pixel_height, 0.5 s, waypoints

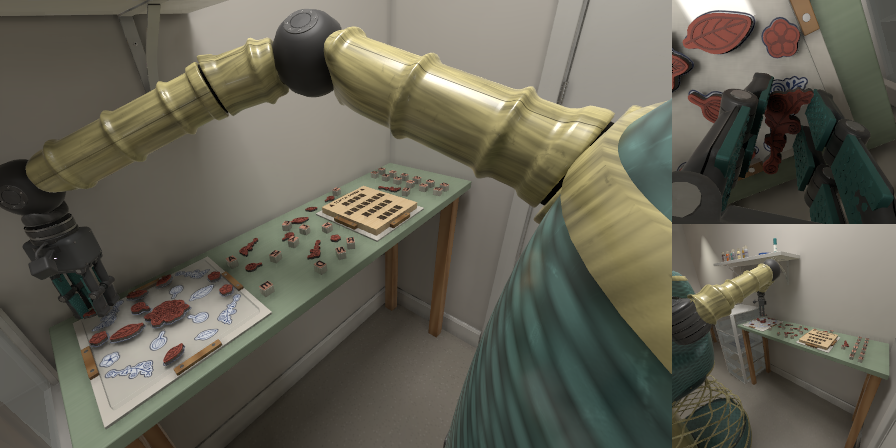R -490 386 430, 0 100 -5, -100 0 -5, 28. Base. Camera 453, -4 51 86, 100 8 0

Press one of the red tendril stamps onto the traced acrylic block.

R100308046500500500472 B500500500
